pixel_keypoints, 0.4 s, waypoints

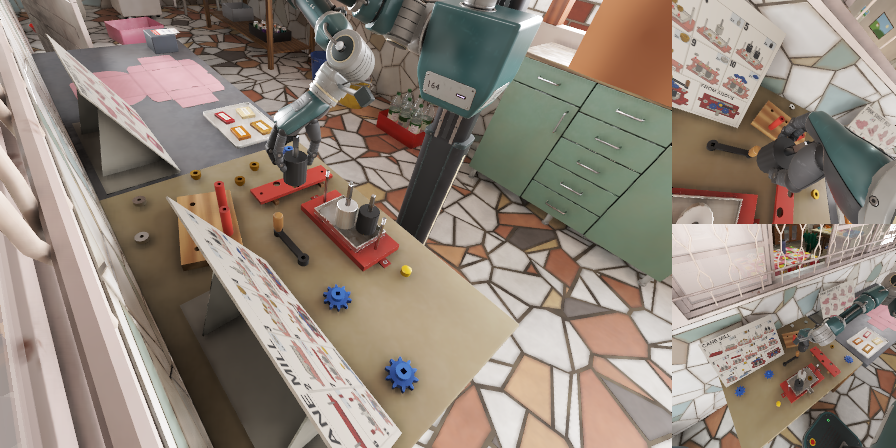R -85 -130 667, -12 71 70, -91 21 -36, 42, tips 15 18 124, 24 75 125, 6 75 126, -10 42 56, -22 42 51. Base. Camera 592, 11 -70 -71

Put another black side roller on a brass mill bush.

R511311560513389548493392562t503533490i498482496m500483495r500499501l500500500 B500500500
